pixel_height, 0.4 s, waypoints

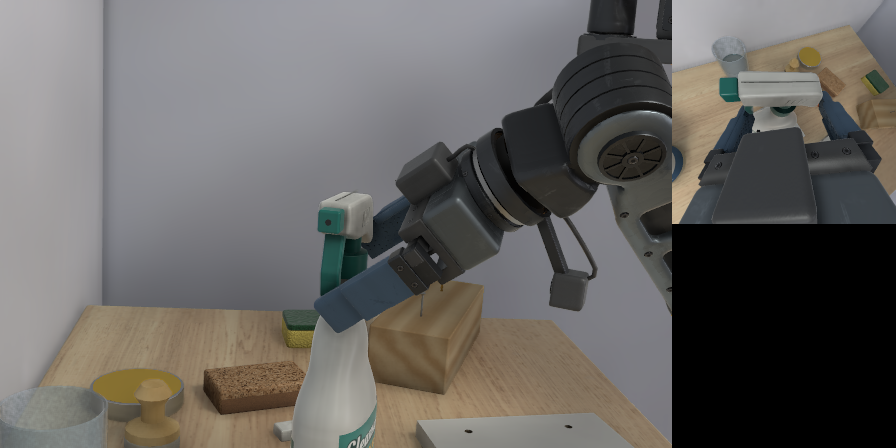R 27 182 657, -69 61 39, 26 -30 92, 94. Camera 410, 1 22 98, 100 -6 0

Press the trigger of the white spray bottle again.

R431226272500500500501
